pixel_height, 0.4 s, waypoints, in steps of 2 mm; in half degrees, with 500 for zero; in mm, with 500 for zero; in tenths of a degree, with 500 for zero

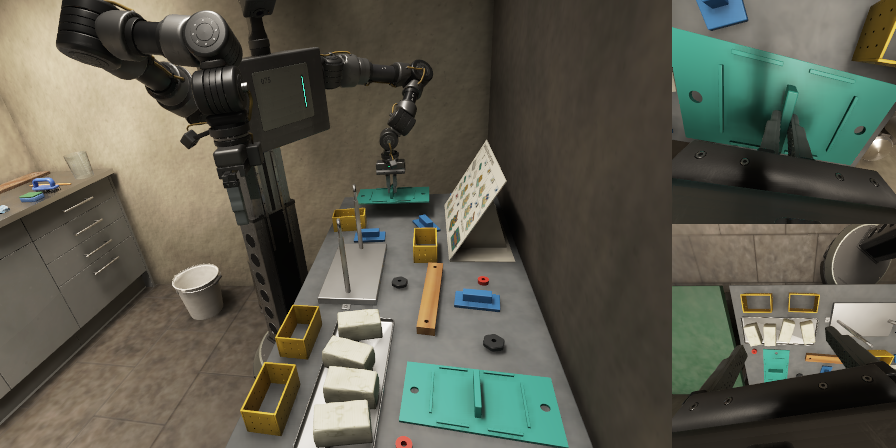R -202 269 672, 0 100 0, -1 0 100, 110. L 153 592 1456, 0 100 -1, -98 0 21, 11. Base. Camera 1486, -6 44 90, 99 13 0

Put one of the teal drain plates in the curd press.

R248204609500500500500 L402166510501461500489 B500500500
